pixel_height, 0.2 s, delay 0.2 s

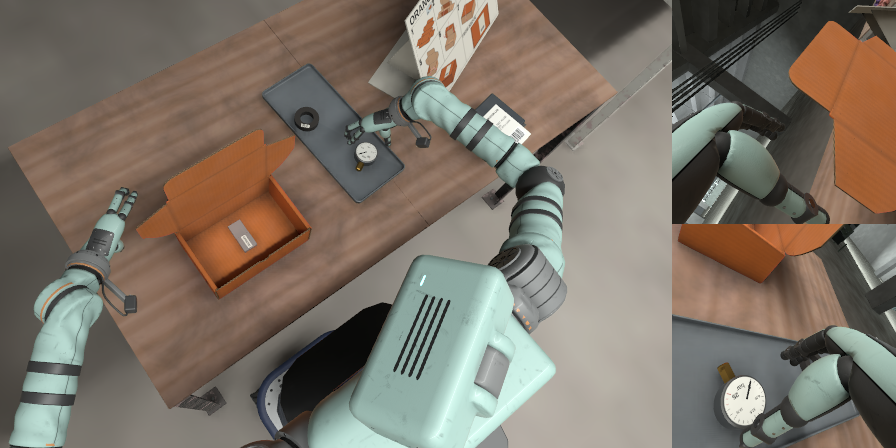R 205 1100 614, 0 100 0, -100 0 4, 79, tips 13 -7 104, 18 83 106, 4 86 106. L -268 928 330, 1 84 55, -20 54 -82, 81, tips 12 10 103, 18 -89 104, 4 -89 106. Base. Camera 1179, 11 93 34, 99 -12 0

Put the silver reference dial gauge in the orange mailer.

R367142070500500500498t500503500i500501499m500497500 L125220252t500500500i500500500m500500500 B500500500
